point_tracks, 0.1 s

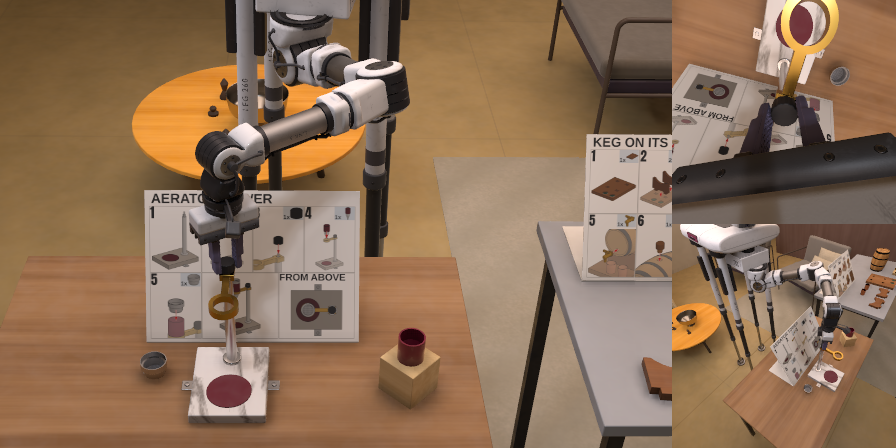R -193 69 1700, -2 81 59, -87 28 -41, 28. Base. Camera 1314, 2 -81 -59
0: (222.5, 206.5, 1.629)
1: (238.3, 258.0, 1.710)
2: (213.3, 266.0, 1.690)
base: (0.000, 0.000, 0.000)

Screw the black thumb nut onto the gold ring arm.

0: (223.3, 206.4, 1.631)
1: (232.3, 261.8, 1.702)
2: (221.0, 261.8, 1.701)
